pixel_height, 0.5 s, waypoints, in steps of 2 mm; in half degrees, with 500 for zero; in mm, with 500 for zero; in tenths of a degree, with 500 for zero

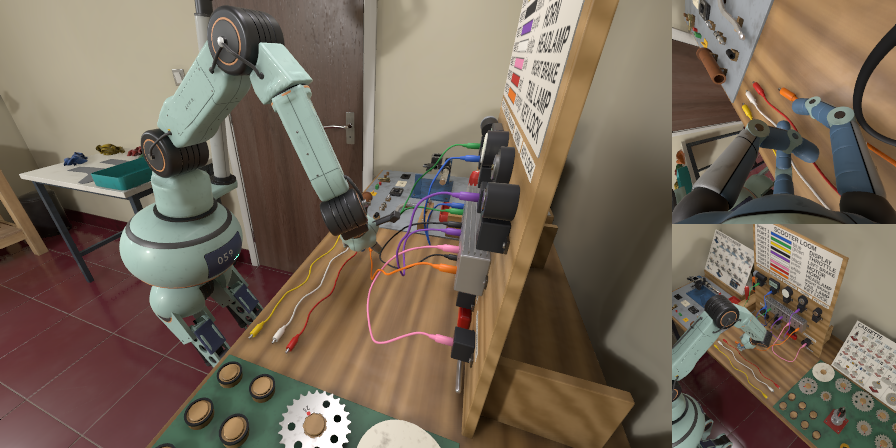R 67 432 692, 25 69 68, -25 73 -64, 29, tips 0 28 103, 17 10 147, -17 9 146. Base. Camera 1305, -2 48 88, 100 4 0

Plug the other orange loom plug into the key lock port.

R370239429500487500500t500500500i500500500m500500500 B500500500
